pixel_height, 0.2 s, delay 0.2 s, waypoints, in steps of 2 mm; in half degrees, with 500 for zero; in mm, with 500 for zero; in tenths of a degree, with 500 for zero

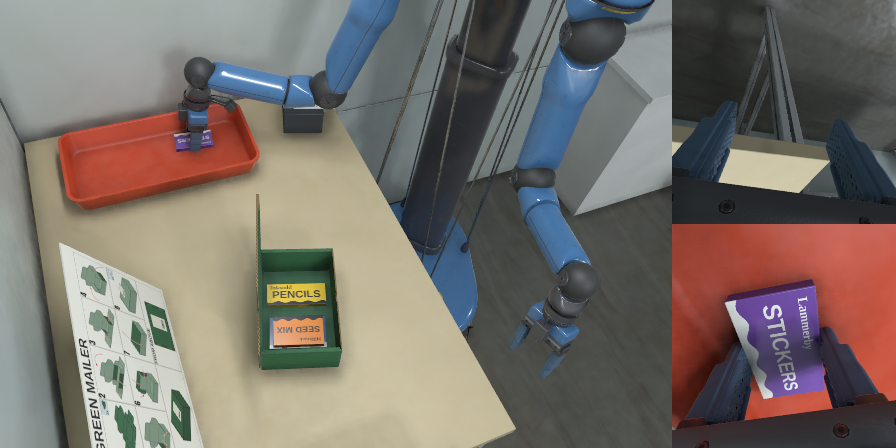R -289 1197 1159, -17 99 -5, 27 0 -96, 56. L 525 1171 541, -16 94 -30, 55 -17 -82, 75. Base. Camera 1996, 7 80 60, 100 -8 0

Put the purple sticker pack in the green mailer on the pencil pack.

R190118437500500501490 L530356413 B500500500
